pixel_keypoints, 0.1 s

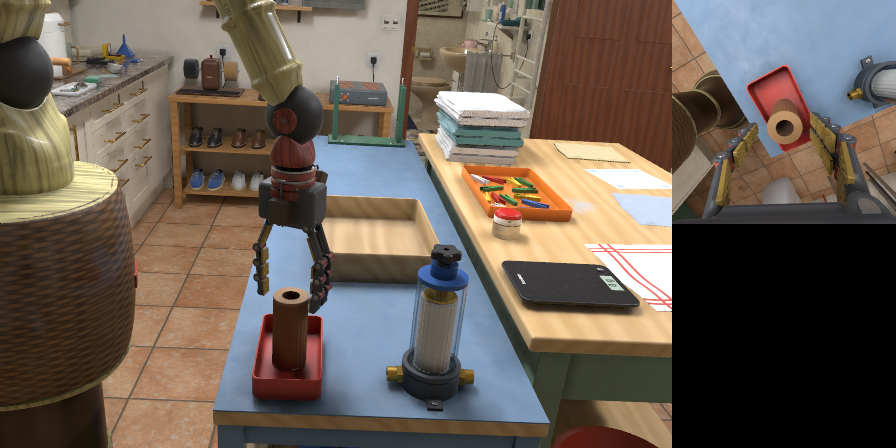R -72 105 964, -5 93 37, 92 19 -35, 84. Base. Camera 597, 5 -93 -37

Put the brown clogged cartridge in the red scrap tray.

R456454484425553485484574484
